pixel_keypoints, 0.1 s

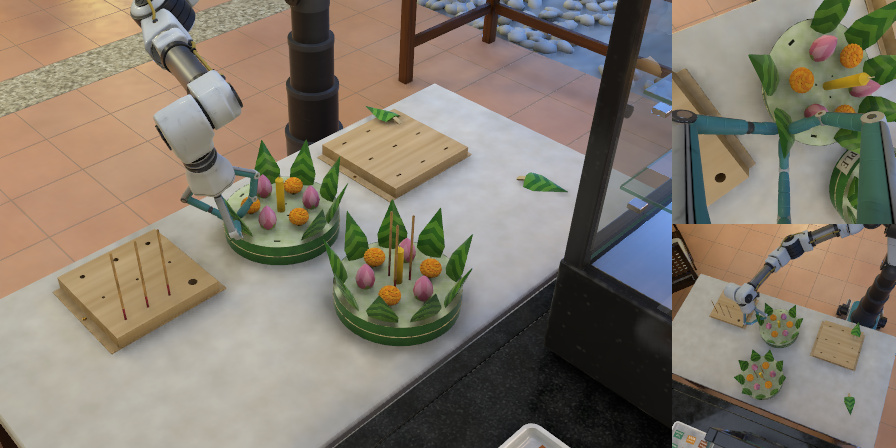R -182 6 1592, 23 57 79, 94 7 -32, 12, tips 0 -12 167, 11 7 167, -10 6 166. Base. Camera 1056, -1 -78 -62

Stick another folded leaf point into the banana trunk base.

R382452503399507501408508504t500501500i495497497m502501500 B500500500
